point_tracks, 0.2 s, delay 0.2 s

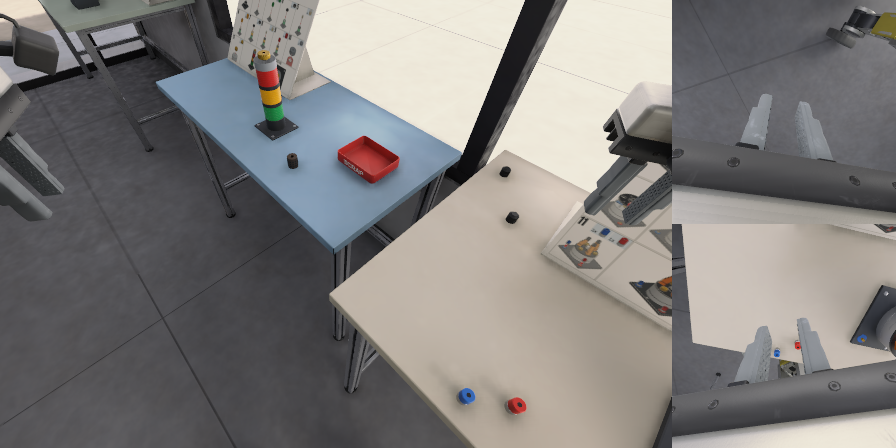R 308 -19 336, -1 62 79, 93 29 -22, 28. L -313 -29 323, 0 62 78, 19 77 -61, 26. Base. Head 0 52. Camera 494, 0 -62 -78
0: (724.5, 105.0, 0.242)
1: (590.2, 199.7, 0.342)
2: (640.1, 211.8, 0.331)
10: (-82.3, 85.3, 0.229)
11: (29.6, 212.3, 0.309)
12: (47.3, 180.9, 0.337)
base: (0.000, 0.000, 0.000)
head: (-0.001, 0.902)

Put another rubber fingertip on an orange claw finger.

0: (725.5, 105.6, 0.241)
1: (590.8, 200.3, 0.341)
2: (640.8, 212.5, 0.330)
10: (-81.1, 84.9, 0.229)
11: (30.5, 211.8, 0.309)
12: (48.1, 180.4, 0.337)
base: (0.000, 0.000, -0.238)
